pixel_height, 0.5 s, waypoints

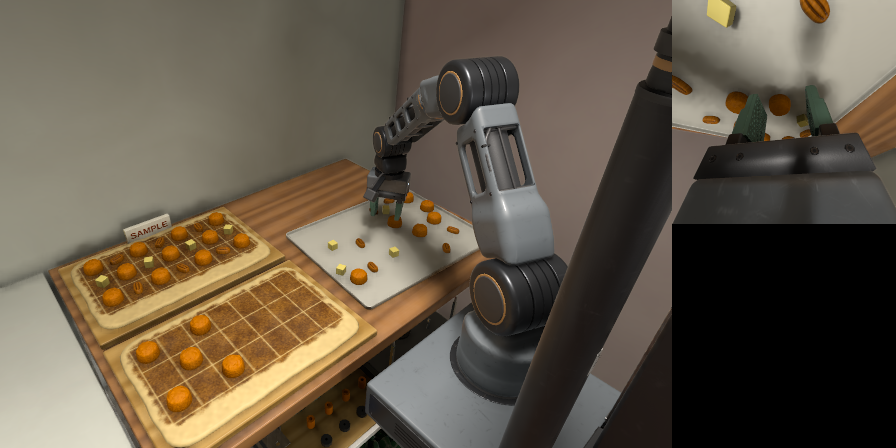R 133 600 956, 0 100 0, -95 1 33, 50. Base. Camera 670, 1 56 83, 100 -1 0

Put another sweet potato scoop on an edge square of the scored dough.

R395209050501499500500 B500500500
